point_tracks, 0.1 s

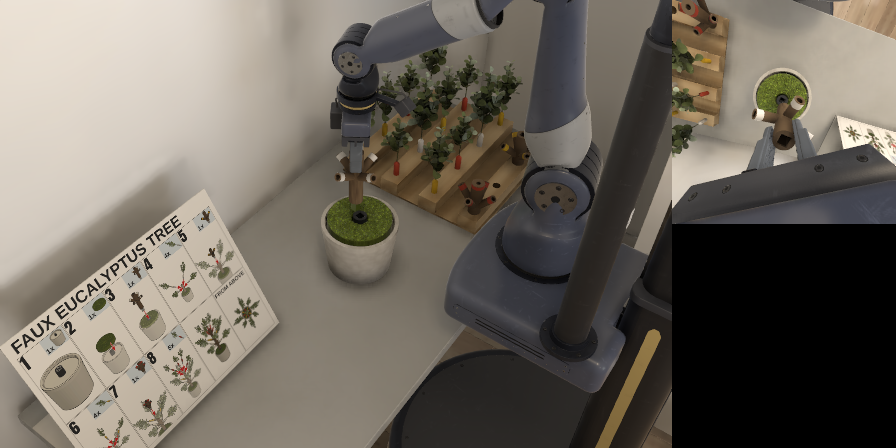R 36 -115 1389, 0 71 71, -6 71 -70, 26. Base. Camera 1173, -1 -71 -71
0: (356.3, 103.6, 1.304)
1: (355.9, 150.0, 1.405)
2: (354.8, 166.9, 1.372)
base: (0.000, 0.000, 0.000)

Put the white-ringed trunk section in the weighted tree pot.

0: (357.6, 104.9, 1.305)
1: (356.8, 155.9, 1.397)
2: (356.4, 163.2, 1.383)
